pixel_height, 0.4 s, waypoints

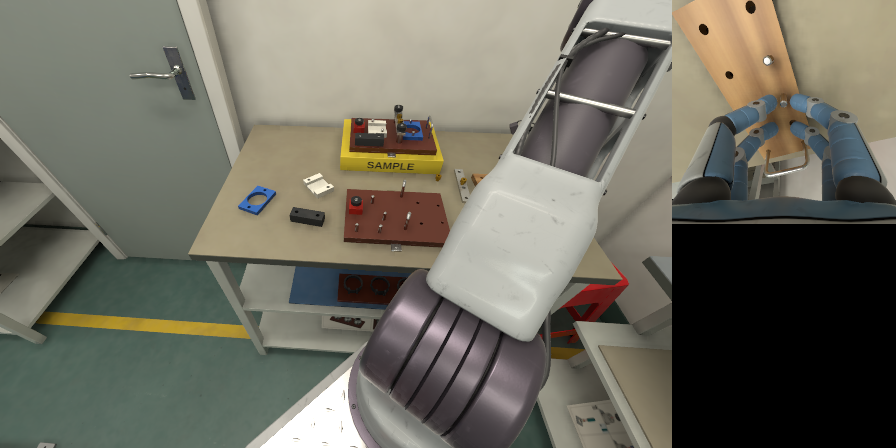R 529 503 651, 0 100 1, 32 -1 95, 14, tips 18 -15 147, 18 15 147, -18 15 147, -18 -15 147. Base. Camera 543, 0 74 67, 100 0 0

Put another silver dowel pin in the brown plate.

R523172040500500500488t500504500i500494499m500491500r500508500 B500500500
